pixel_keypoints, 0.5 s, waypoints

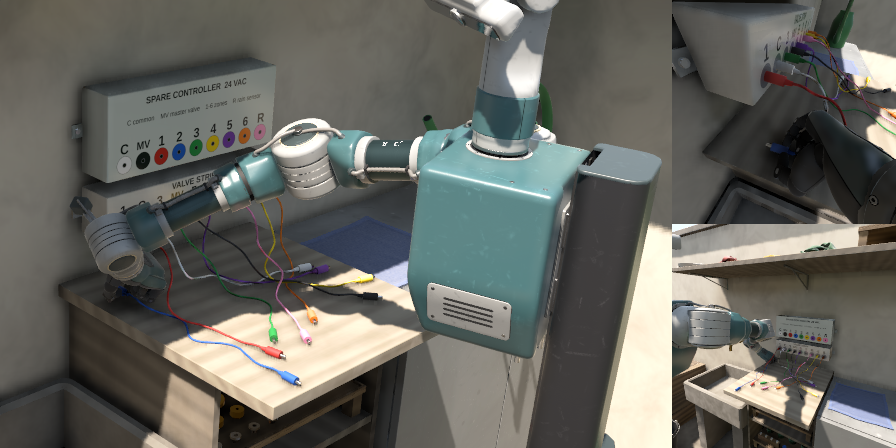R -361 122 1865, -43 67 61, 64 -25 73, 1, tips 18 36 105, 19 58 107, 6 45 63, -10 43 57, -22 41 52. Base. Camera 864, 9 -92 -38

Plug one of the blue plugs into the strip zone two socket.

R298493465267572462273568461t501508497i501491496m500501498r499501498l500501499
